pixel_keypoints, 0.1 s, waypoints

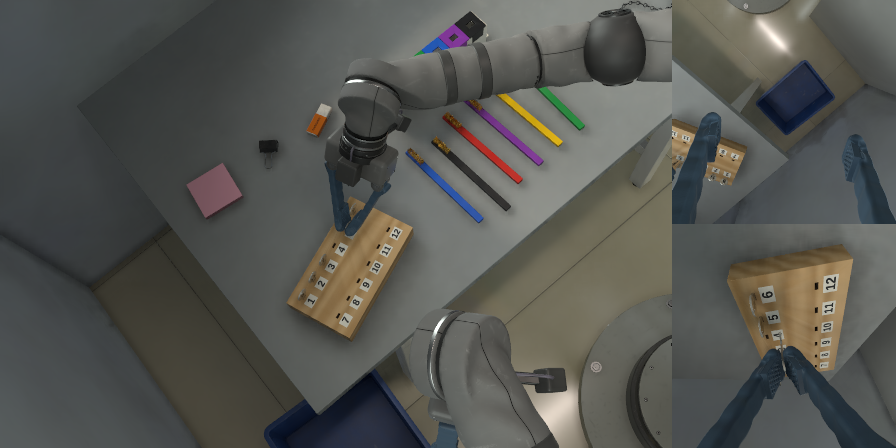R 19 -1 1242, -12 71 69, 86 43 -29, 1. L 149 205 956, 14 33 93, -27 92 -29, 124. Camera 2011, -14 -33 -93

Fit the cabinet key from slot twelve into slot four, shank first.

R506423509492504508500511509 L622728500607838500633665500
